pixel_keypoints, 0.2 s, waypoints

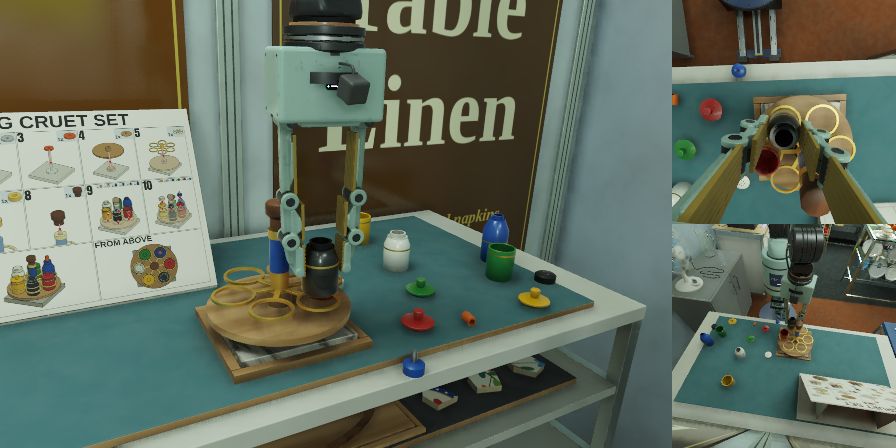R -19 35 649, -3 95 31, -95 7 -30, 44. Camera 381, 3 -95 -32

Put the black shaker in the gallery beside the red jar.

R484407505505546504459553506
